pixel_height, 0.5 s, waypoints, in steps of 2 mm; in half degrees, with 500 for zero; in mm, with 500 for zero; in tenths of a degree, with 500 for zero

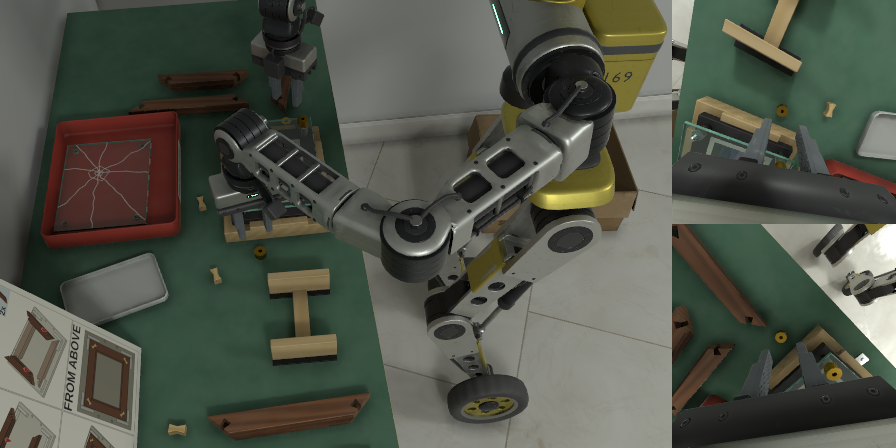R -92 902 997, 0 100 0, 88 0 -47, 34. L -131 902 683, -1 100 0, -94 -1 -33, 34. Base. Camera 1834, 0 80 61, 100 0 0

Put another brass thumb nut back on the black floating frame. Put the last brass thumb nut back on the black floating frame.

R285109447500475500500 L257239447500480500500 B500500500
